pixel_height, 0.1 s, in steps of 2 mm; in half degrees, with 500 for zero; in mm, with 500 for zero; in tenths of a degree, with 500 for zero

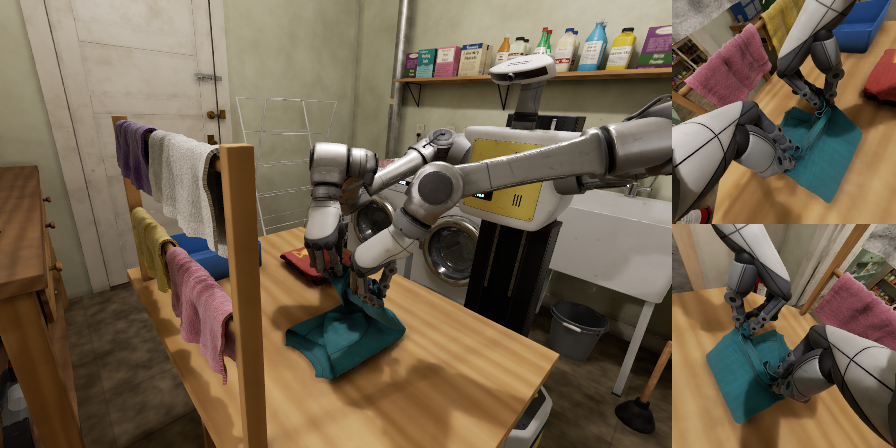R 14 326 609, 22 97 14, -31 20 -93, 0, tips 16 38 135, 24 54 136, 3 55 136, -11 51 131. L 87 326 524, 16 97 20, 96 -19 18, 1, tips 17 -39 135, 27 -55 136, 7 -58 136, -11 -51 131. Base. Camera 1252, 1 34 94, 100 -4 0

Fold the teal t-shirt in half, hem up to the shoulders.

R325278456502500498499t505541480i496479490m503487493r500501500 L364302457502500497499t505461480i492522489m499511494r500500500 B500500500
